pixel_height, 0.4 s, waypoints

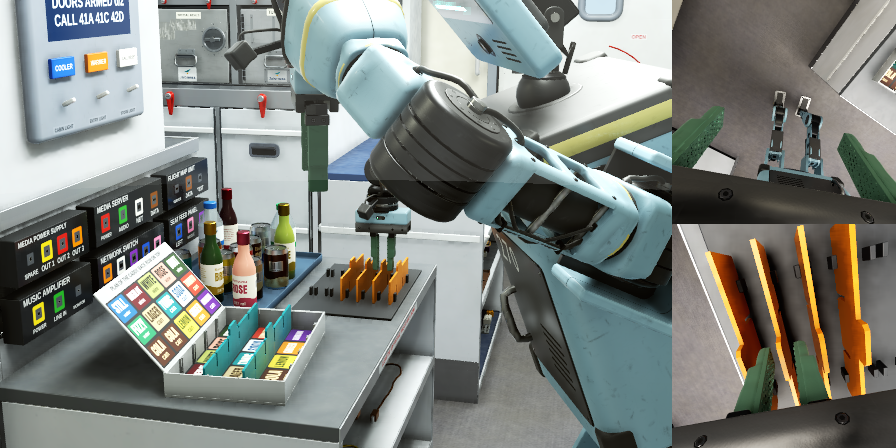R 98 574 1918, 1 100 -1, -96 1 27, 20. L -26 204 1058, 0 100 0, -9 0 100, 110. Base. Camera 639, 0 25 97, 100 0 0

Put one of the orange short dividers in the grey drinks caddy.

R382277033500500500500 L313169435 B500500500
